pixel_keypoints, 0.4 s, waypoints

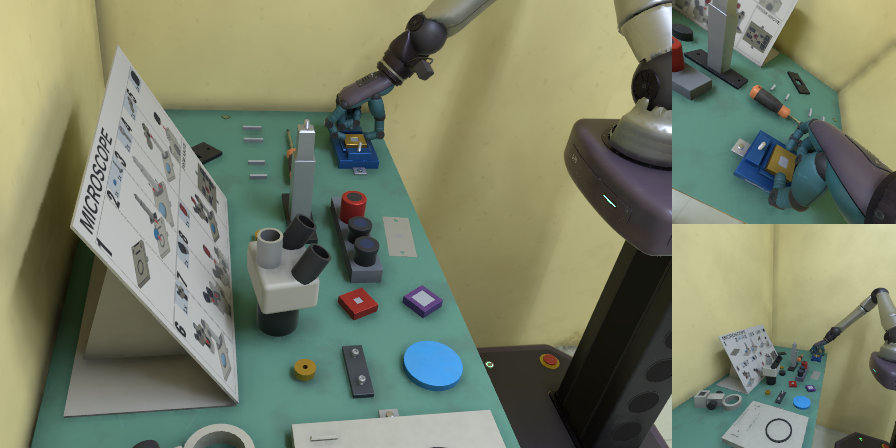R 34 -155 1260, -9 87 49, -98 1 -20, 22, tips 17 21 107, 17 71 108, 6 45 65, -10 42 58, -21 41 53. Base. Camera 637, 10 -80 -59

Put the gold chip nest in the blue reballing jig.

R524286501530378501504377500t498495501i499506500m500500501r500500501l500500501 B500500500
